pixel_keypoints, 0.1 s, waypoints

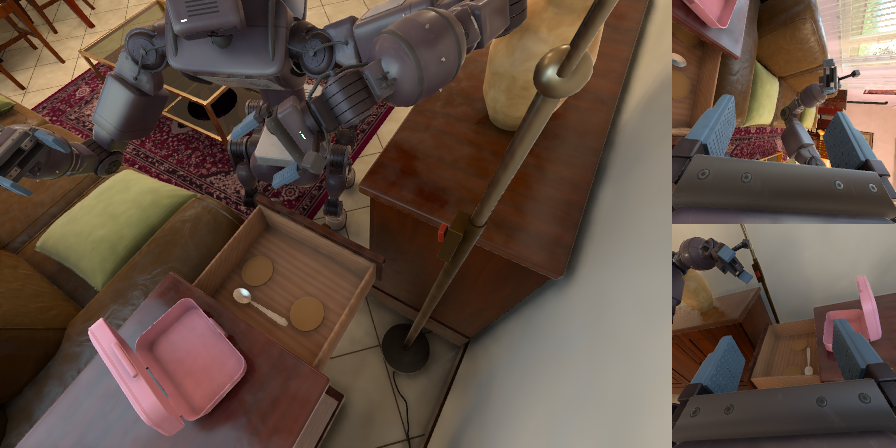R -564 -111 625, 91 32 -27, -40 84 -35, 94. L -127 -114 557, -85 46 26, -52 -65 -55, 94. Camera 892, -8 -50 -86

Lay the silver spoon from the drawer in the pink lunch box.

R163385498224376499180446499 L466379483382388481426464488
